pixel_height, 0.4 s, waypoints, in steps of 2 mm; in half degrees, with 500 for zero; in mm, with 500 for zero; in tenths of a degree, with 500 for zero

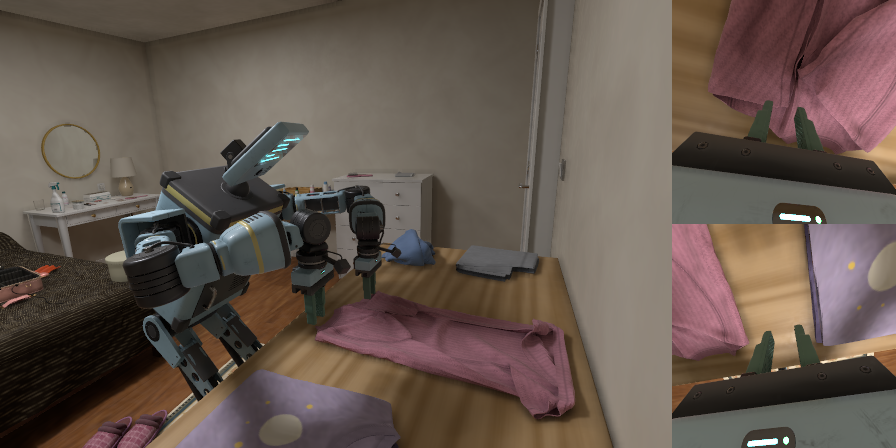R -63 398 774, 1 100 0, -43 0 -90, 30. L 84 484 1077, 1 100 0, -42 1 -91, 32. Base. Camera 1333, -1 24 97, 100 4 0

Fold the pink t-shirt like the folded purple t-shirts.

R315314468 L371304402507500496500 B500500500
